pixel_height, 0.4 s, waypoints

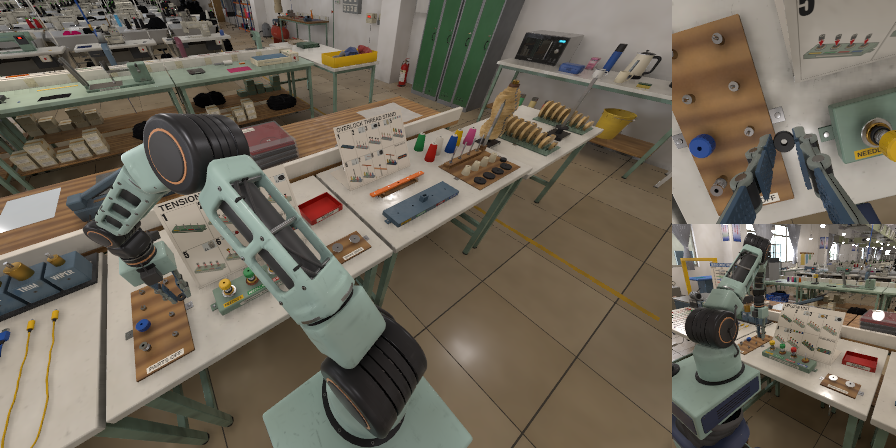R -456 632 338, 0 100 0, 83 0 55, 24. Base. Camera 726, 0 71 70, 100 0 0

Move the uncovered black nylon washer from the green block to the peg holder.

R165306057500500501497 B500500500
